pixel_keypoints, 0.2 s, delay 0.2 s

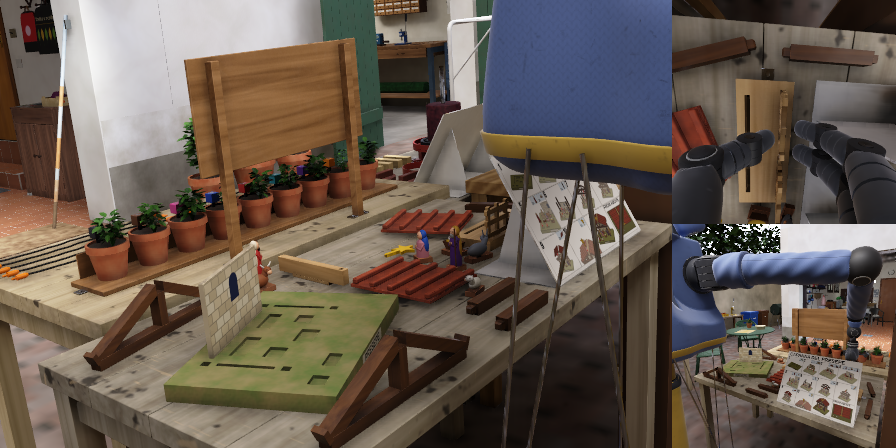R 460 -117 1866, 13 97 23, 74 6 -67, 21, tips 0 -22 176, 15 21 178, -15 21 178. Base. Camera 554, -9 -96 -26

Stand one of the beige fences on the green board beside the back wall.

R683381507t500500500i500499500m500499500 B500500500
